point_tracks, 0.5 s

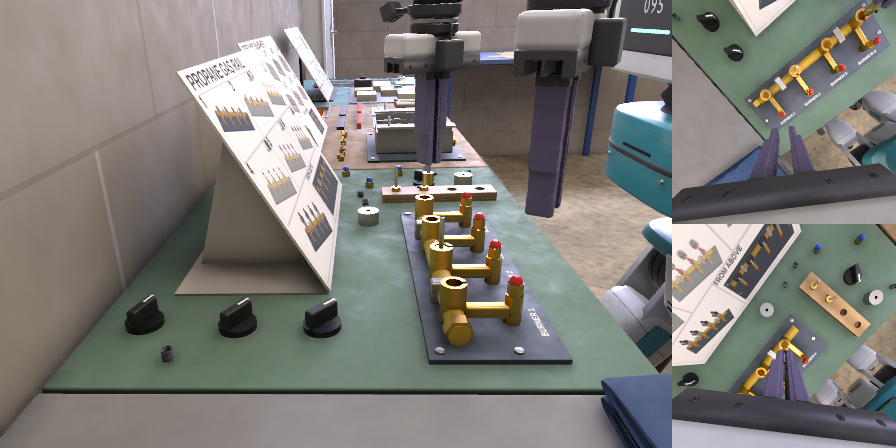R 135 -101 759, 3 93 37, 88 -20 43, 5. L 197 -24 496, 4 93 37, 54 -33 77, 19. Base. Camera 316, -3 -93 -37
0: (431.3, 67.7, 0.714)
1: (421.2, 154.9, 0.753)
2: (434.8, 152.5, 0.764)
10: (558.9, 65.7, 0.451)
11: (547.7, 191.5, 0.511)
12: (538.2, 203.5, 0.481)
base: (0.000, 0.000, 0.000)

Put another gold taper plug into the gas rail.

0: (426.9, 82.8, 0.729)
1: (418.8, 167.3, 0.770)
2: (429.9, 165.0, 0.778)
10: (559.0, 65.7, 0.451)
11: (547.8, 191.5, 0.511)
12: (538.3, 203.5, 0.481)
